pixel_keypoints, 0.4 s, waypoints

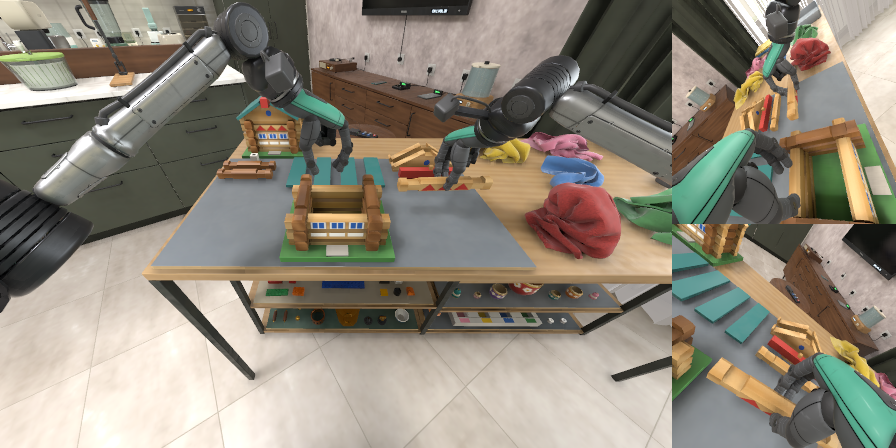R 239 -97 492, -1 73 68, 1 -68 73, 19, tips 15 29 124, 24 63 126, 6 64 125, -10 40 59, -21 39 54. L -18 -112 432, 0 73 68, -91 29 -31, 32, tips 14 -23 124, 24 -71 126, 6 -70 125, -10 -40 64, -22 -40 58. Base. Head 0 29. Camera 377, 0 -73 -68

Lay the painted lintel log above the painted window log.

R597320359580425393577416375t502514496i499491497m500494498r500501498l500501498 L441318567438422539462408566t500500500i500500500m500500500r500500502l501501502 B500500500 E499500
